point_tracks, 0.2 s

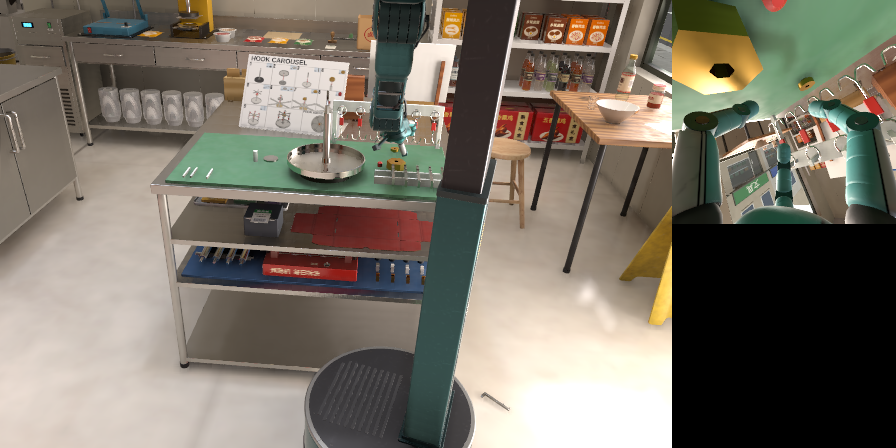R 233 -289 1898, 28 23 93, -19 -94 29, 68, tips 0 -42 153, 36 21 153, -37 21 153. Base. Camera 1558, 4 -87 -49
0: (395.1, 127.3, 1.786)
1: (404.1, 152.0, 1.885)
2: (398.4, 129.7, 1.911)
3: (0.000, -0.042, 0.153)
4: (0.036, 0.021, 0.153)
5: (-0.037, 0.021, 0.153)
base: (0.000, 0.000, 0.000)

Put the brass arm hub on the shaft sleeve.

0: (390.4, 127.8, 1.788)
1: (400.0, 151.7, 1.888)
2: (403.7, 127.8, 1.900)
3: (0.000, -0.043, 0.153)
